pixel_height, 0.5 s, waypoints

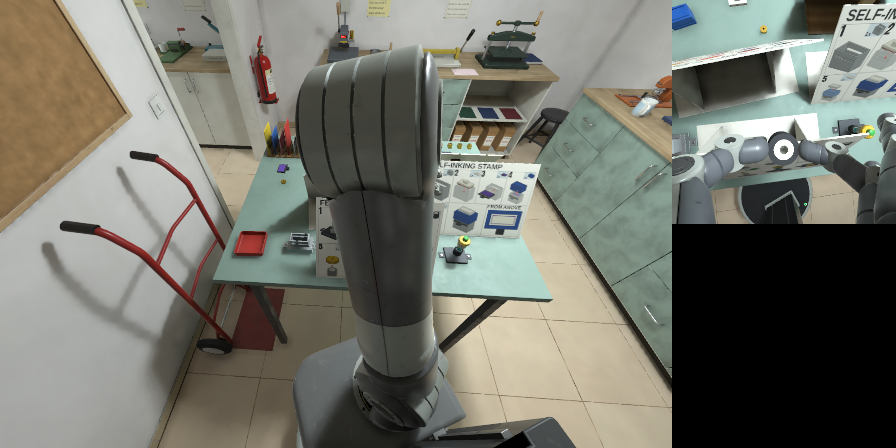R 203 526 619, 13 93 34, 98 -6 -20, 28, tips 0 -27 158, 30 107 171, 0 24 160, -30 107 171. Base. Head -20 50. Camera 865, 0 77 64, 100 0 0

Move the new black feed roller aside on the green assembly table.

R401179340500500500485t500502499i500500500m500496498r500500500 B545494353 E500500
